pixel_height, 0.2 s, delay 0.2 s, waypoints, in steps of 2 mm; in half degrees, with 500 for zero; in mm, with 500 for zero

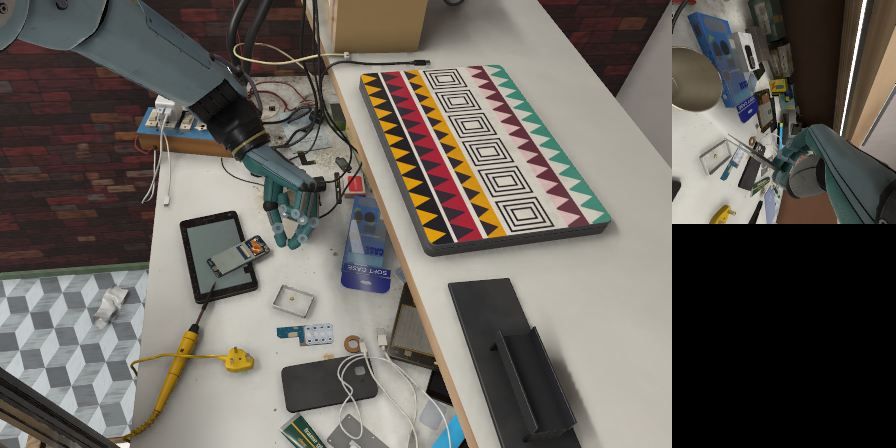R -31 604 483, 0 73 -68, 100 -2 -2, 0, tips 15 38 124, 24 55 125, 6 53 125, -10 41 61, -22 40 55. Camera 1521, 5 76 65, 100 -6 0

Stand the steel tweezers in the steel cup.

R300177476466464498499t501504499i500498499m500498499r501500500l500500500
